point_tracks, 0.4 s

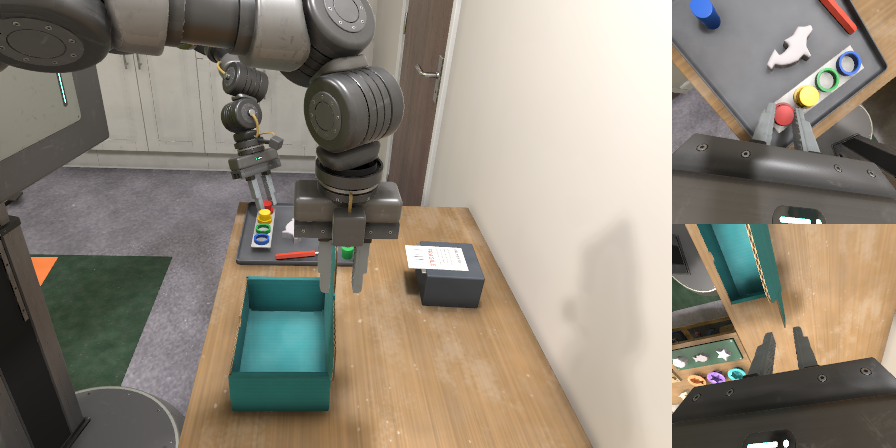R 6 66 591, -5 85 53, 100 2 7, 26. L -167 -51 1195, 24 94 23, -73 33 -60, 24. Base. Camera 644, 5 -85 -53
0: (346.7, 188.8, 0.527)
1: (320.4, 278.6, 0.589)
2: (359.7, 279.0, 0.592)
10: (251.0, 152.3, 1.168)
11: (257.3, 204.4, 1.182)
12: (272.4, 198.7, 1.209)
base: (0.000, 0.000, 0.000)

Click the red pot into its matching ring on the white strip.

0: (346.3, 189.0, 0.527)
1: (320.0, 278.9, 0.589)
2: (359.3, 279.3, 0.592)
10: (251.1, 157.5, 1.175)
11: (255.4, 209.9, 1.185)
12: (274.2, 202.8, 1.219)
